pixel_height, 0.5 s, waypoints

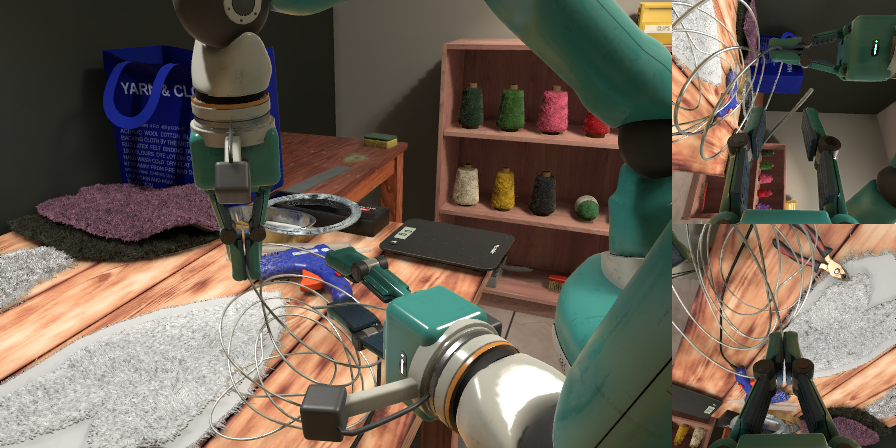R -91 228 479, -2 100 9, -98 0 -19, 0. L 4 222 411, -52 1 86, 0 -100 1, 36. Camera 446, -1 37 93, 100 2 0

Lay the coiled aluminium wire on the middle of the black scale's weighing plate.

R263218251500504500501 L346287224500500500500
